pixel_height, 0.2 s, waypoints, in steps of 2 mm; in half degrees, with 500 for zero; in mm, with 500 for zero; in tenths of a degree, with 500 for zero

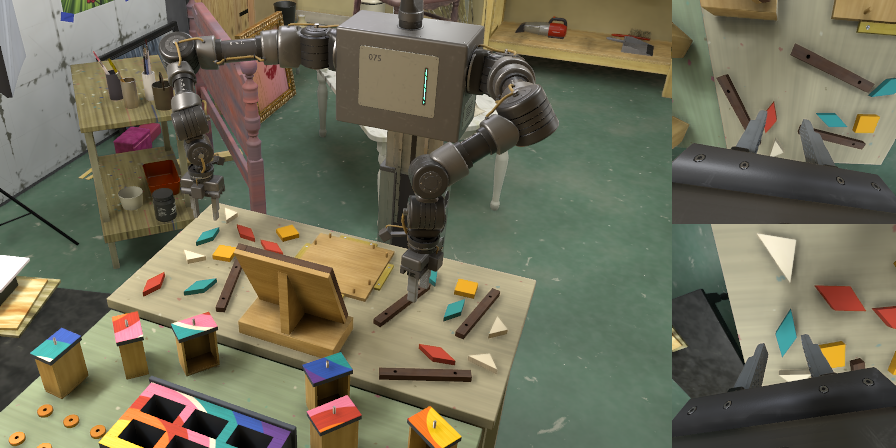R -363 1050 1643, 0 100 0, 97 0 -23, 48. L 191 974 1212, 0 100 1, 54 -1 84, 47. Base. Camera 1948, 0 55 84, 100 -1 0

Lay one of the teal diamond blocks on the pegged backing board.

R206218440499501500500 L438334441499463500500 B500500500
